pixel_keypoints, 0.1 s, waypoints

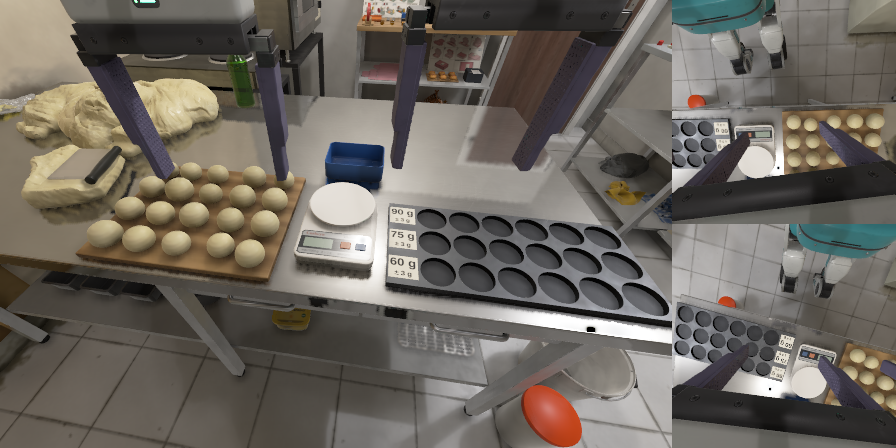R 138 -76 302, 0 70 71, -100 -2 2, 128. L -132 -67 317, 0 70 71, -100 -2 2, 128. Base. Head 2 45. Camera 433, 0 -70 -71

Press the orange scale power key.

R675196491693398494557394494 L346232501325410500451413501 B514500504
